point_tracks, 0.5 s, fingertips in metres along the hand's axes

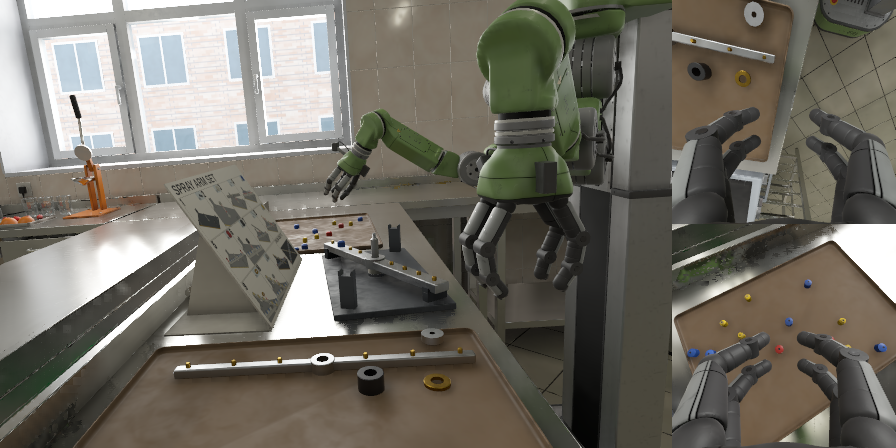R -3 -95 1394, -47 76 45, 47 -21 86, 30, tips 18 -23 147, 18 23 146, -18 24 147, -18 -23 147. L 213 61 510, 7 98 21, 99 -10 14, 55, tips 19 36 146, 18 -35 146, -18 -36 146, -18 35 146. Base. Camera 327, -7 -98 -20
0: (353.0, 161.2, 1.340)
1: (330.3, 193.8, 1.373)
2: (337.8, 191.4, 1.415)
3 thumb: (0.018, -0.023, 0.147)
4 index: (0.018, 0.023, 0.146)
5 middle: (-0.018, 0.024, 0.147)
6 ring: (-0.018, -0.023, 0.147)
10: (522.2, 171.7, 0.485)
11: (551.0, 272.5, 0.515)
12: (490.3, 280.3, 0.505)
13 thumb: (0.019, 0.036, 0.146)
14 index: (0.018, -0.035, 0.146)
15 middle: (-0.018, -0.036, 0.146)
16 ring: (-0.018, 0.035, 0.146)
base: (0.000, 0.000, 0.000)

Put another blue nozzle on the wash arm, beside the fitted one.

0: (358.2, 165.1, 1.470)
1: (337.1, 195.0, 1.498)
2: (342.9, 192.7, 1.542)
10: (522.2, 171.7, 0.485)
11: (550.9, 272.6, 0.515)
12: (490.4, 280.4, 0.505)
13 thumb: (0.019, 0.035, 0.146)
16 ring: (-0.018, 0.036, 0.146)
